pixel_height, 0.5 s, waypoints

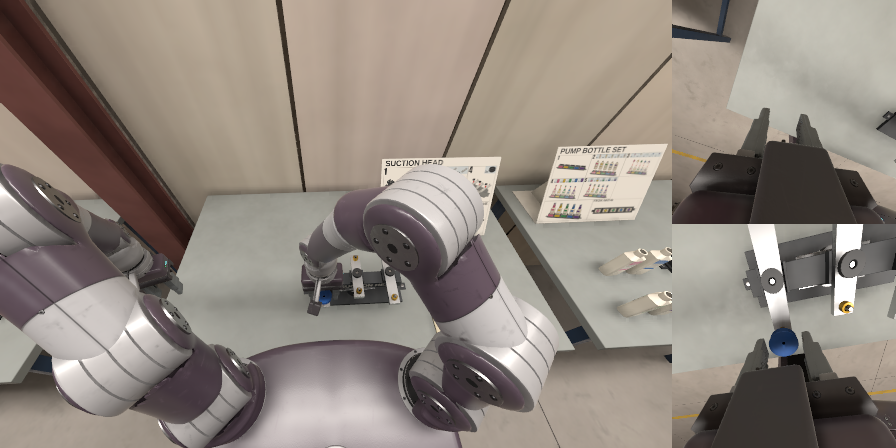R -30 628 266, 1 100 0, 100 -1 5, 50. L -429 595 259, 0 100 -1, 94 0 34, 40. Base. Camera 784, 0 78 63, 100 0 0

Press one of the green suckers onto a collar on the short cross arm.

R350274169500500500500 L167290189 B500500500
